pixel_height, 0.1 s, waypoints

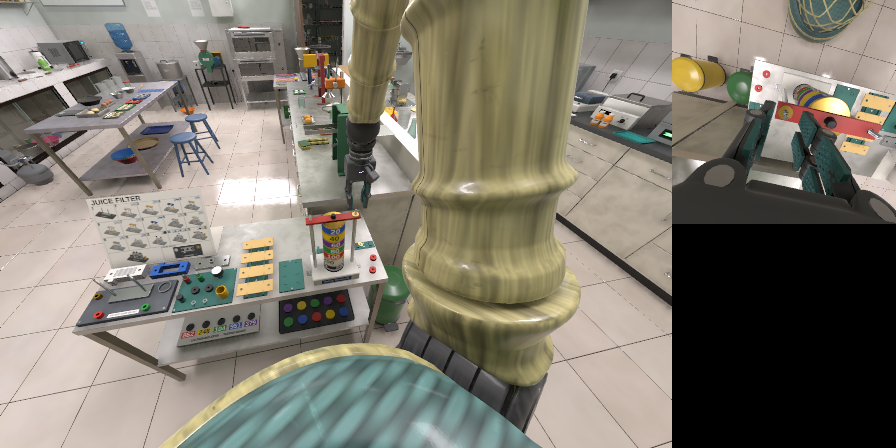R 67 443 570, 0 100 -1, -99 0 -13, 34. Base. Head -41 44. Camera 804, 0 69 72, 100 0 0

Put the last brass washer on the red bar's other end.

R357194371500523500500 B500500500 E501500
